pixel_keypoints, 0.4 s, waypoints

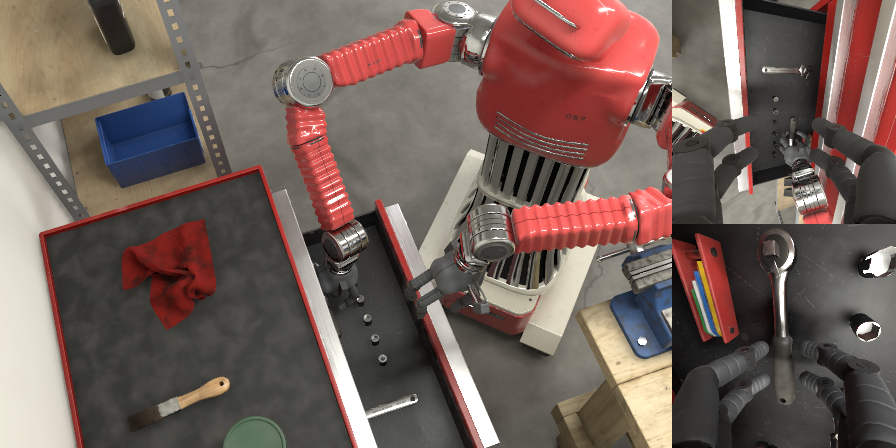R -17 176 1844, -15 60 78, 94 -17 30, 28, tips 19 -22 146, 18 22 146, -18 24 146, -18 -23 146. L 182 141 1494, -28 54 80, -90 13 -41, 56, tips 18 36 146, 18 -36 147, -18 -36 147, -18 36 146. Camera 1755, -5 -46 -89

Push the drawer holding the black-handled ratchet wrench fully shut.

R519539465497589466522581468t500495500i500505501m500504500r500496500 L624565500579618499616608500t500500500i500500500m500500500r500500500
